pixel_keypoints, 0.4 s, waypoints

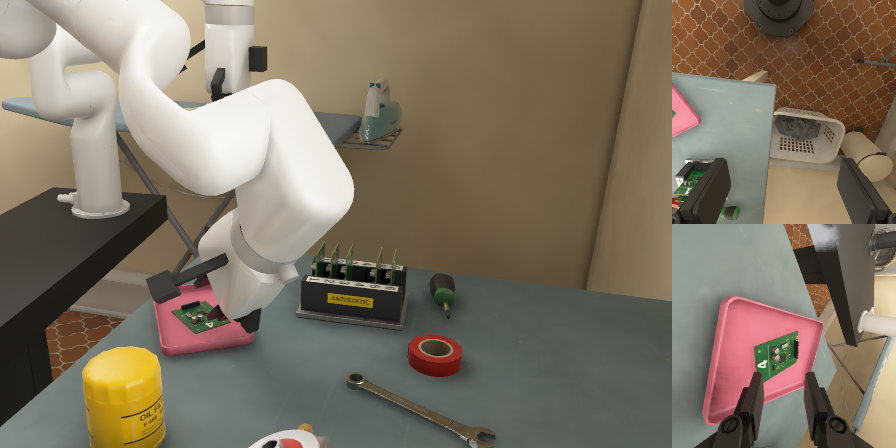R -144 83 749, -47 44 76, -41 -87 25, 37. L -168 -167 999, -3 94 35, 12 -34 93, 89. Camera 405, 3 -94 -35

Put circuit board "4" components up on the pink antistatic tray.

R419434451398573447364450466 L394231500
